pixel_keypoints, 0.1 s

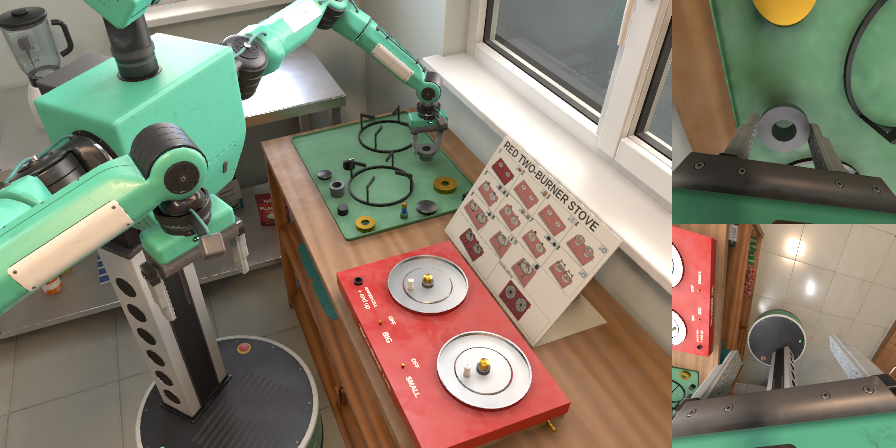R -179 86 799, 5 76 65, -73 48 -49, 110. L 279 -232 1793, 6 76 65, -99 12 -5, 60. Base. Camera 1055, -6 -76 -65

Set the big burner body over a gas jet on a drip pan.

R350493499406555499328631500 L590330494578383495599379494 B500500500
